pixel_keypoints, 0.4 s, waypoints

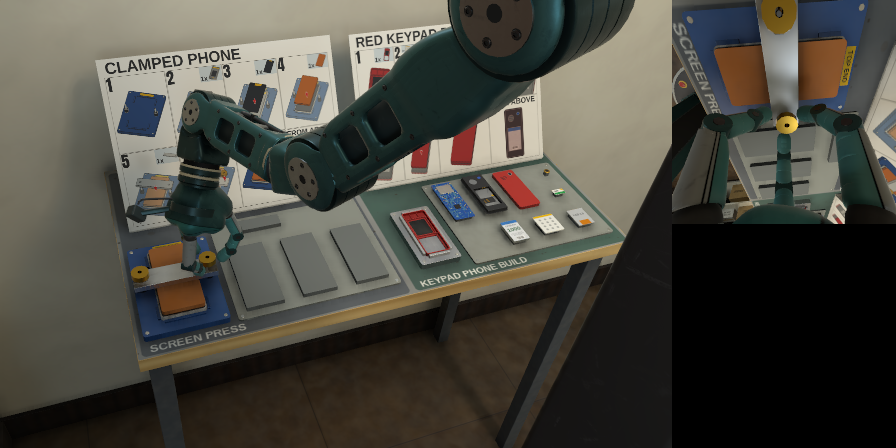R -212 53 1068, -6 69 72, 24 -69 68, 35, tips 0 -25 152, 23 13 152, -22 13 153. Base. Camera 818, 7 -74 -67

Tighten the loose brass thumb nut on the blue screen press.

R371467503383564505362530497t500499501i500500500m500500500 B500500500
